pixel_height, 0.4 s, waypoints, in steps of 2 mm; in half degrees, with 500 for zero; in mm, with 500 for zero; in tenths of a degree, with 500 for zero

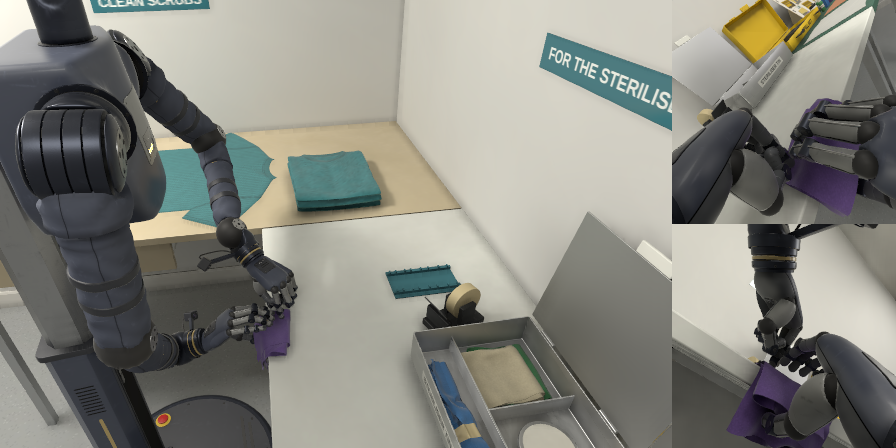R -173 768 720, 95 31 10, 31 -95 3, 62, tips 15 8 124, 21 85 125, 4 86 126, -13 86 122, -28 87 110. L -136 745 739, 26 94 -22, -71 34 61, 0, tips 21 -44 80, 17 -48 124, 6 -44 74, -10 -40 67, -22 -39 60. Base. Camera 1611, -1 56 83, 100 1 0

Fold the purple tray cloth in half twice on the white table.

R261324425t500500500i500500500m500500500r500500500l500500500 L280313432t500500500i499498500m500500501r500500500l500500500 B500500500
